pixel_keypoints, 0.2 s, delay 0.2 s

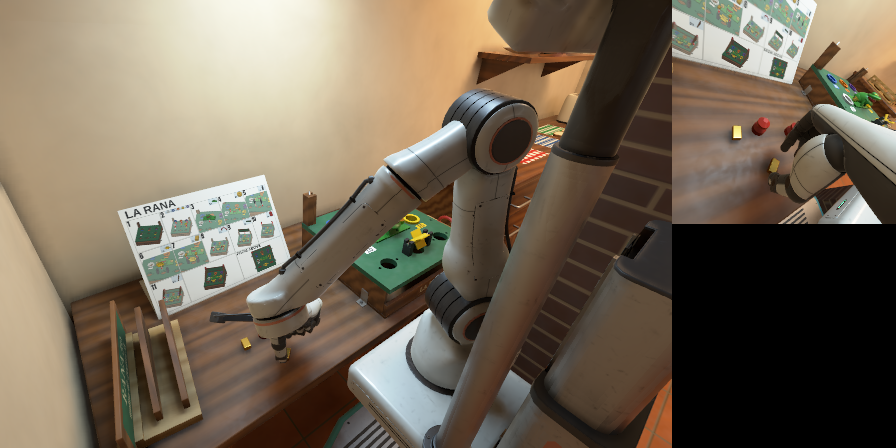R -119 282 789, -5 85 52, 7 -52 85, 27, tips 22 33 176, 22 100 178, 9 62 105, -14 57 93, -30 56 84. Base. Camera 705, 5 -85 -52

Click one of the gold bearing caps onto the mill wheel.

R448622501t499499501i499500500m500500501r500500500l500500500 B500500500
